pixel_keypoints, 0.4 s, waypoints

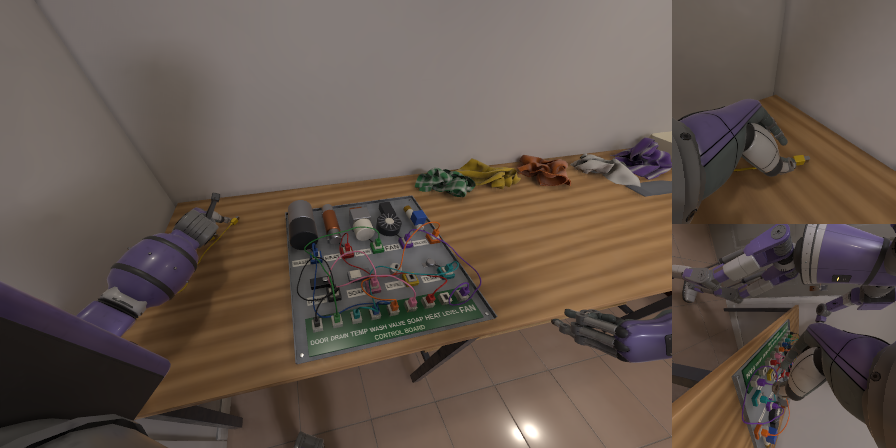R 442 182 427, -34 -4 94, -90 31 -31, 13, tips 15 27 125, 15 67 126, 6 43 74, -10 40 66. L -370 -19 727, 23 4 97, 94 24 -23, 13, tips 15 -27 125, 15 -66 125, 6 -43 74, -10 -40 66. Base. Head 18 46. Camera 1414, 0 -70 -72

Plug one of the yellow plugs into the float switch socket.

R840697500735634502723647498t500499500i500500500m500501499r500500500 L354494528391500523380495525t500500500i500500500m500500500r500500500 B500500500 E499500
